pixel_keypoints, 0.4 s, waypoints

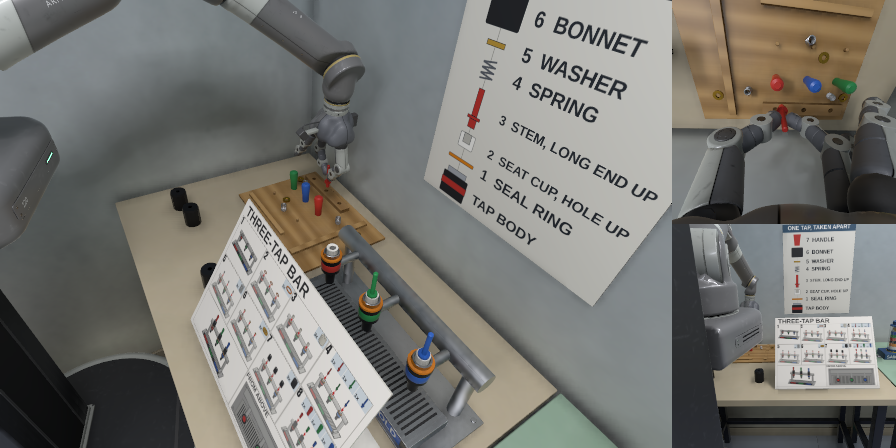R -19 -140 1038, -11 70 71, -55 -63 54, 3, tips 0 -15 175, 30 108 170, 0 12 177, -30 98 176. Camera 703, 6 -76 -65

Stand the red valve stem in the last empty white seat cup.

R500366338496436353492431350t500507497i500500500m500490496r500500500
